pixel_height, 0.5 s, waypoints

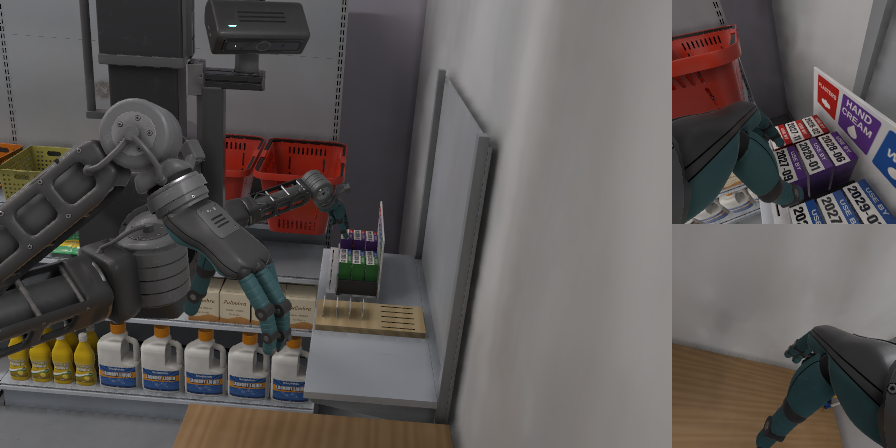R -85 389 648, 1 100 0, 90 -1 -43, 96, tips 15 -12 123, 21 106 124, 4 106 125, -13 107 122. L 87 809 1919, 41 91 -2, -5 0 -100, 39, tips 14 -10 125, 14 -83 125, 6 -43 73, -10 -40 66. Base. Camera 953, 3 38 92, 100 -7 0

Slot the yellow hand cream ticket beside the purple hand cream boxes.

R234318564 L335242148521557519499t500500500i500500500m500500500r500500500
